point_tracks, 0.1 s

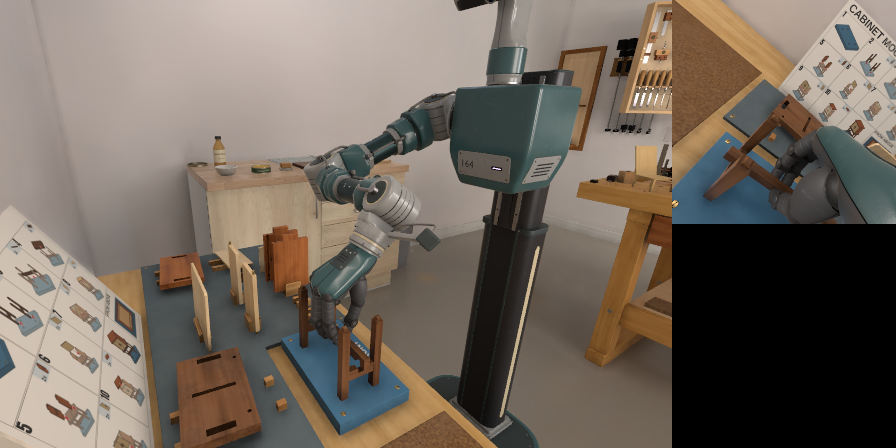R 6 173 550, -2 95 30, -84 14 -53, 6, tips 16 35 124, 23 56 125, 7 56 125, -10 42 58, -22 41 52. Base. Camera 418, 2 -95 -32
0: (340.8, 262.5, 0.514)
1: (345.3, 329.3, 0.557)
2: (331.5, 334.5, 0.543)
3: (0.016, 0.035, 0.124)
4: (0.023, 0.056, 0.125)
5: (0.007, 0.056, 0.125)
6: (-0.010, 0.042, 0.058)
7: (-0.022, 0.041, 0.052)
base: (0.000, 0.000, 0.000)

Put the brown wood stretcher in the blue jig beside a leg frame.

0: (339.9, 263.8, 0.515)
1: (342.9, 331.1, 0.556)
2: (332.4, 335.0, 0.546)
3: (0.016, 0.042, 0.122)
4: (0.024, 0.054, 0.124)
5: (0.006, 0.052, 0.123)
6: (-0.010, 0.041, 0.058)
7: (-0.021, 0.041, 0.052)
